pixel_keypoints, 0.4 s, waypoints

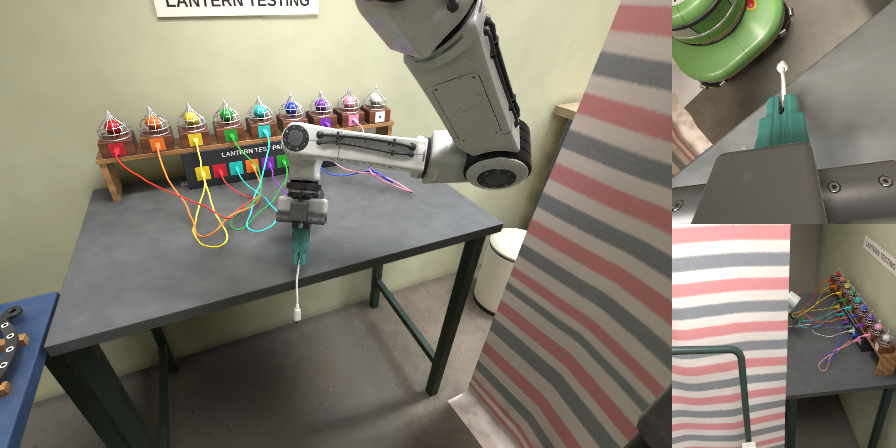R -73 70 710, -7 100 7, -99 -7 8, 3. Base. Camera 1309, 1 -83 -56

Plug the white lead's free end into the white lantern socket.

R453375481445466474437463478 B500500500
